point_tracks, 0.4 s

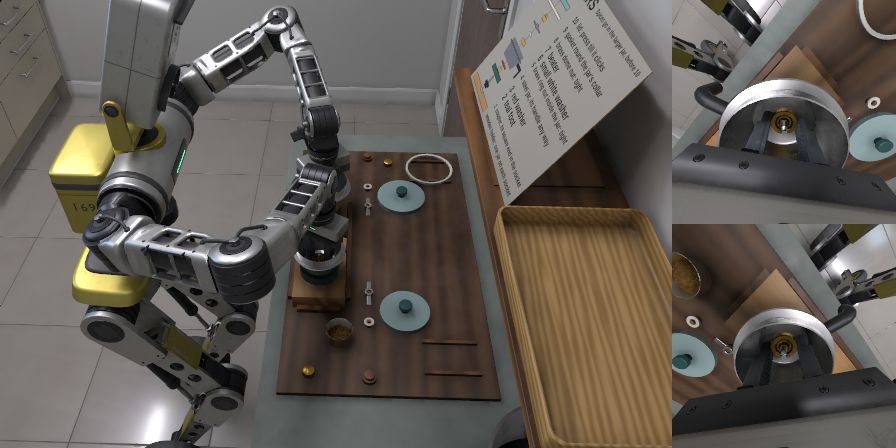R -35 69 1276, 0 71 70, -86 -36 36, 33. L -28 -63 1411, -1 72 70, 86 -35 37, 33. Base. Camera 1880, 1 -71 -70
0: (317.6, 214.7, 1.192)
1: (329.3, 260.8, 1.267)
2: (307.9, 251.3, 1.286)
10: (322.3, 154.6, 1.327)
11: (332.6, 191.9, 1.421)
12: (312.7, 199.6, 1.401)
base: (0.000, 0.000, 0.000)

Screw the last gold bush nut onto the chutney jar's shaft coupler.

0: (318.1, 215.8, 1.194)
1: (318.8, 260.6, 1.271)
2: (318.4, 253.4, 1.286)
10: (322.4, 155.8, 1.330)
11: (326.6, 198.0, 1.410)
12: (318.9, 195.4, 1.417)
